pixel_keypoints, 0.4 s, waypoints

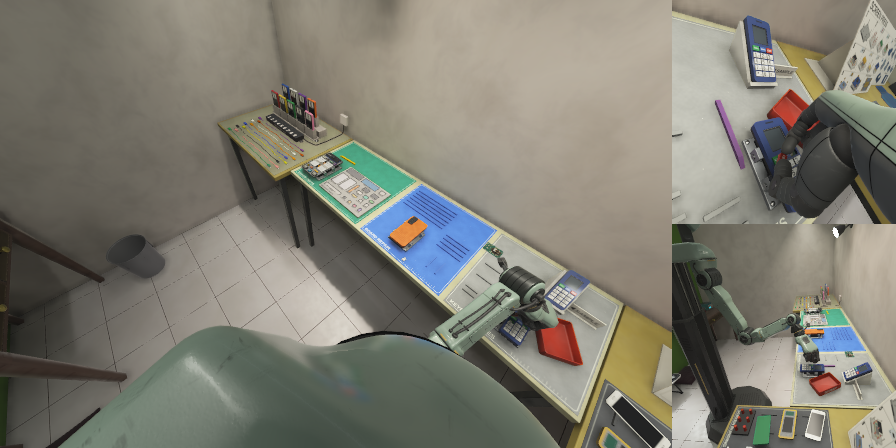R 572 294 718, 0 62 78, 98 16 -13, 2, tips 23 41 128, 25 70 130, 8 54 76, -13 51 67. Base. Head 40 52. Camera 806, 0 -62 -78

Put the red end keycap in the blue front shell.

R711622484681639487685642486t500504498i501496498m500500500r500500500 B500500500
